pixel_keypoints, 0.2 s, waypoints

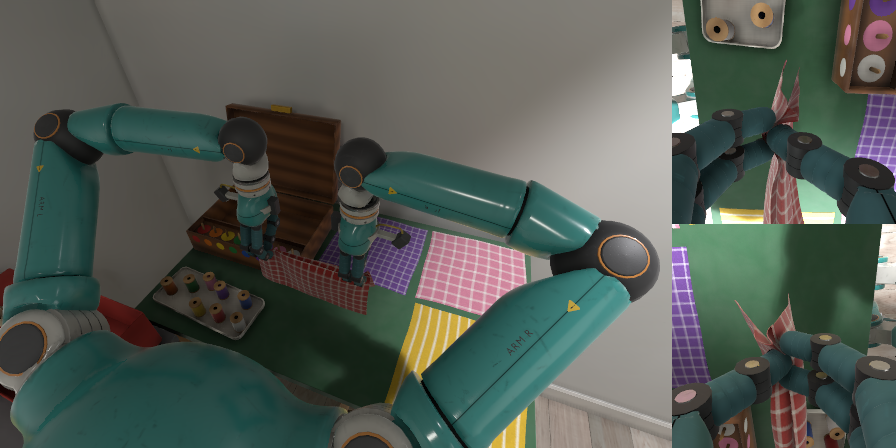R 40 91 619, 3 74 68, -38 63 -67, 0, tips 0 -4 143, 12 6 146, -12 3 144. L -137 44 673, 2 72 69, 39 -64 66, 0, tips 0 -2 143, 12 -13 145, -12 -13 145. Base. Camera 1479, -3 -73 -68

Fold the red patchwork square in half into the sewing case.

R508493512511557512508569513t500520487i500481491m500485492 L409454512425517513419527513t500479486i500517493m500520492 B500500500
